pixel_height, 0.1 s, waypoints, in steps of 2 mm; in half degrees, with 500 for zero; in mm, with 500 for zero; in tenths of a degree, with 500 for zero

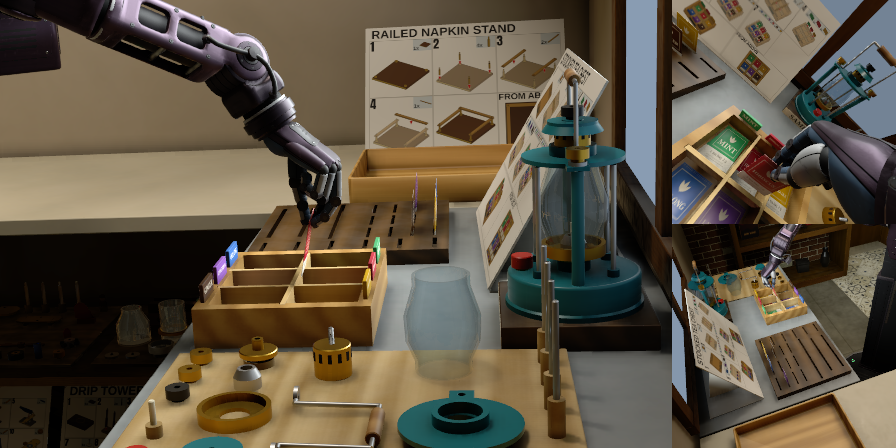R -49 316 1322, -11 99 2, 99 12 -11, 0, tips 13 34 105, 21 45 106, 6 45 106, -8 35 48, -18 35 44. Base. Camera 1263, -1 24 97, 100 6 0

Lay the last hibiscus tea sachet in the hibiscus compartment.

R312226466497503497500t501512496i498495498m499494497r500500500l501499500 B500500500
